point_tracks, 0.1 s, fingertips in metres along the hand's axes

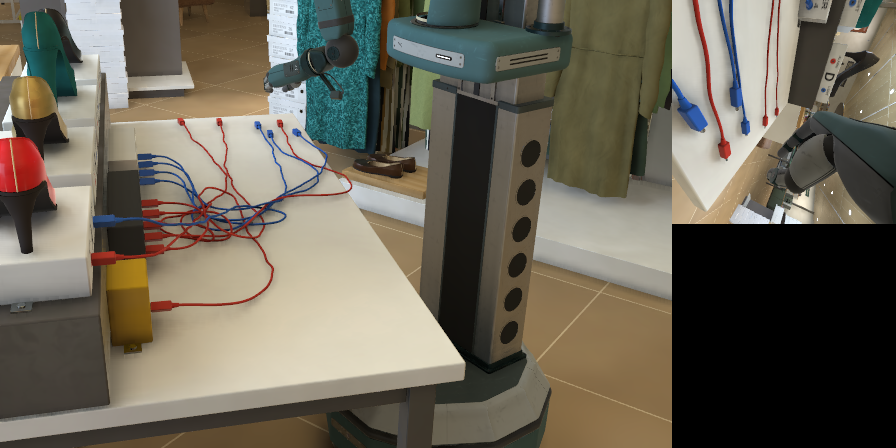R -142 -332 2031, -23 16 96, -96 9 -25, 10, tips 15 29 124, 16 65 126, 6 43 74. Base. Camera 628, 2 -91 -41
0: (285.8, 71.5, 1.916)
1: (283.3, 87.7, 2.034)
2: (271.3, 88.3, 2.027)
3 thumb: (0.015, 0.029, 0.124)
4 index: (0.016, 0.065, 0.126)
5 middle: (0.006, 0.043, 0.074)
base: (0.000, 0.000, 0.000)

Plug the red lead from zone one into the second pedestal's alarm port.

0: (285.5, 71.6, 1.915)
1: (283.0, 87.9, 2.033)
2: (271.1, 88.4, 2.026)
3 thumb: (0.015, 0.028, 0.125)
4 index: (0.015, 0.065, 0.126)
5 middle: (0.007, 0.043, 0.074)
base: (0.000, 0.000, -0.031)
